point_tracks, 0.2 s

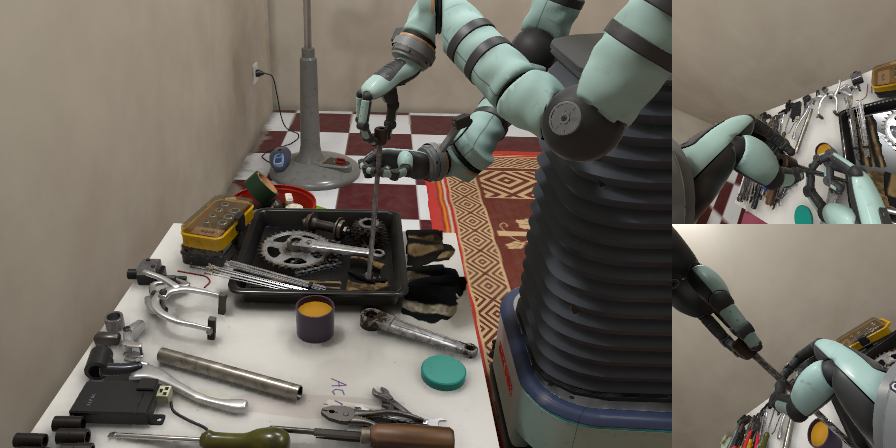R 58 -75 926, -44 42 -79, -90 -21 39, 0, tips 15 30 90, 16 44 92, 5 38 53. L 60 -133 905, 0 89 46, 80 -27 54, 17, tips 13 -20 105, 18 -49 105, 3 -51 105. Camera 969, 0 -89 -46
0: (401.1, 148.9, 1.021)
1: (379.1, 175.1, 0.922)
2: (367.1, 172.9, 0.930)
3: (0.015, 0.030, 0.090)
4: (0.016, 0.044, 0.092)
5: (0.005, 0.038, 0.053)
10: (378.4, 52.7, 0.850)
11: (384.7, 131.8, 0.915)
12: (365.8, 136.7, 0.895)
13: (0.013, -0.020, 0.105)
14: (0.018, -0.049, 0.105)
15: (0.003, -0.051, 0.105)

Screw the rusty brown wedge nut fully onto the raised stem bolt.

0: (401.0, 148.8, 1.021)
1: (379.1, 175.1, 0.922)
2: (366.9, 172.8, 0.930)
3: (0.016, 0.039, 0.086)
4: (0.017, 0.036, 0.086)
10: (377.6, 52.7, 0.850)
11: (385.9, 133.4, 0.908)
12: (364.6, 134.8, 0.903)
14: (0.018, -0.044, 0.105)
15: (0.003, -0.046, 0.105)
